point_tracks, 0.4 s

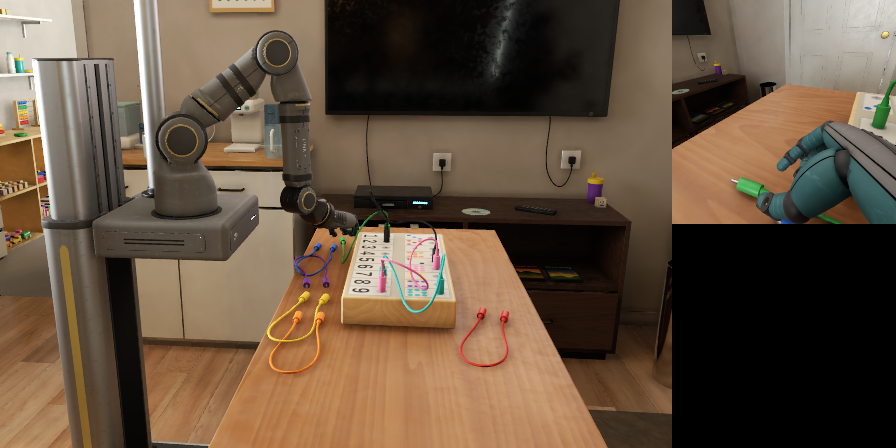R 17 24 1552, -3 48 88, 100 -1 4, 17, tips 13 19 104, 13 60 105, 6 37 62. Base. Camera 465, 0 -97 -26
0: (343.9, 208.3, 1.447)
1: (334.6, 232.6, 1.552)
2: (349.4, 232.4, 1.553)
3: (0.013, 0.019, 0.104)
4: (0.013, 0.060, 0.105)
5: (0.006, 0.037, 0.062)
base: (0.000, 0.000, 0.000)

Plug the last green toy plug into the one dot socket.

0: (343.8, 210.6, 1.455)
1: (335.0, 234.6, 1.560)
2: (349.6, 234.5, 1.561)
5: (0.005, 0.037, 0.062)
